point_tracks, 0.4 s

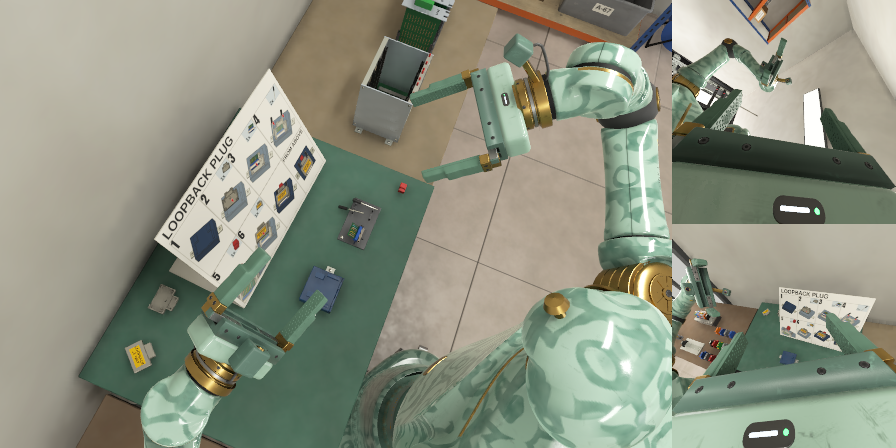R 121 -119 642, -90 23 38, -7 -92 38, 110. L -57 71 590, 66 -75 5, -53 -50 -68, 110. Base. Camera 1075, 9 -37 -93
0: (518.3, 105.2, 0.597)
1: (432.2, 176.9, 0.617)
2: (418.4, 94.4, 0.667)
10: (223.3, 355.4, 0.585)
11: (255.0, 256.9, 0.546)
12: (317.8, 301.7, 0.635)
base: (0.000, 0.000, 0.000)

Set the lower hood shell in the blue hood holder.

0: (518.4, 105.0, 0.596)
1: (432.3, 176.8, 0.617)
2: (418.4, 94.3, 0.667)
10: (202.4, 331.1, 0.630)
11: (198.5, 230.2, 0.661)
12: (277.0, 262.7, 0.614)
